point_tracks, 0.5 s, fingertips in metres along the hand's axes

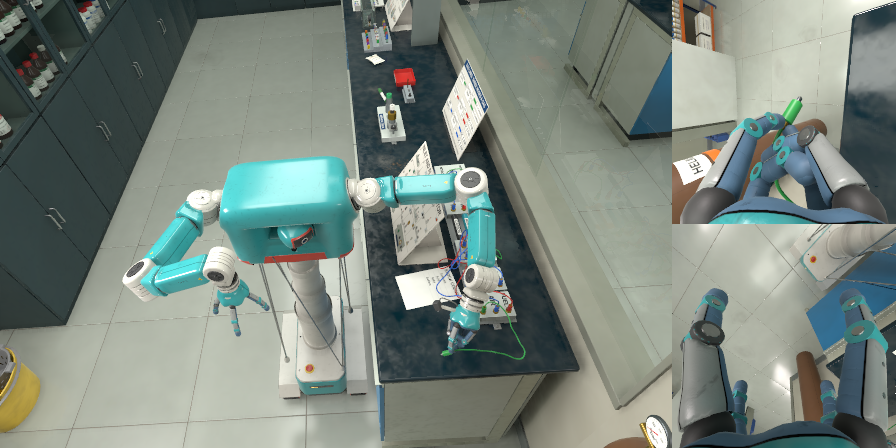R -269 242 1229, 8 66 74, 100 -8 -4, 126, tips 0 -73 123, 72 0 123, 0 72 123, -72 0 123. L 329 347 1209, -30 94 18, -67 -34 65, 0, tips 0 -18 96, 8 0 124, 0 17 67, -7 0 124. Base. Camera 2226, -8 -66 -74
0: (228.8, 284.8, 1.140)
1: (214.7, 310.1, 1.232)
2: (265.5, 306.6, 1.226)
3 thumb: (0.000, -0.073, 0.123)
4 index: (0.072, 0.000, 0.123)
5 middle: (0.000, 0.072, 0.123)
6 ring: (-0.072, 0.000, 0.123)
10: (468.0, 308.6, 1.188)
11: (449.7, 345.5, 1.216)
12: (455.8, 349.3, 1.203)
13 thumb: (0.000, -0.018, 0.096)
14 index: (0.008, 0.000, 0.124)
15 middle: (0.000, 0.017, 0.067)
16 ring: (-0.007, 0.000, 0.124)
base: (0.000, 0.000, 0.000)

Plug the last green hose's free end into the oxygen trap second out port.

0: (228.8, 284.7, 1.140)
1: (214.7, 310.1, 1.232)
2: (265.5, 306.6, 1.226)
10: (484.1, 282.1, 1.152)
11: (485.4, 325.8, 1.165)
12: (492.5, 326.7, 1.151)
13 thumb: (0.000, -0.023, 0.085)
14 index: (-0.002, 0.000, 0.119)
15 middle: (0.000, 0.017, 0.078)
16 ring: (0.003, 0.000, 0.118)
